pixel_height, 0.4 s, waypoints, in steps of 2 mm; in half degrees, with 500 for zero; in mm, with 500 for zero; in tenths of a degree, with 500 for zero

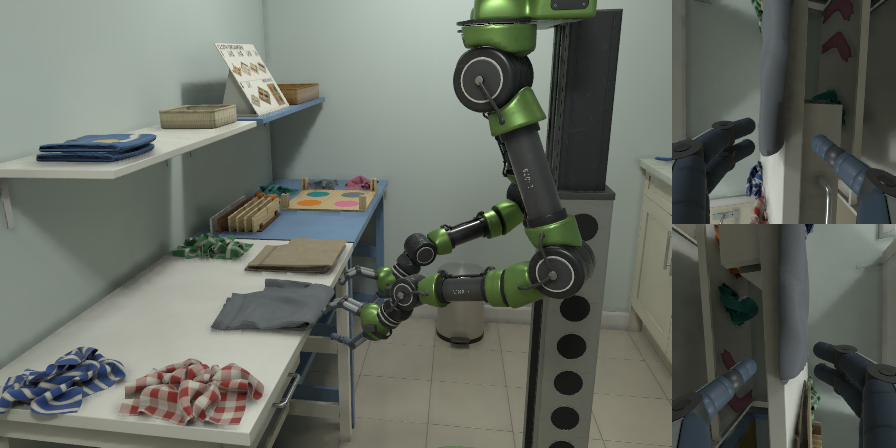R 13 635 1520, -98 21 -6, -21 -98 -1, 55, tips 0 -36 145, 12 36 146, -12 36 146. L -26 635 1325, -87 21 44, 19 98 -9, 54, tips 0 35 145, 12 -35 146, -12 -35 146. Base. Camera 1451, -1 28 96, 100 3 0

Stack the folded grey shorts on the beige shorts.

R330292406501500500505t500497500i500503500m500503500 L314322406500499500507t500504500i500498500m500498500 B500500500
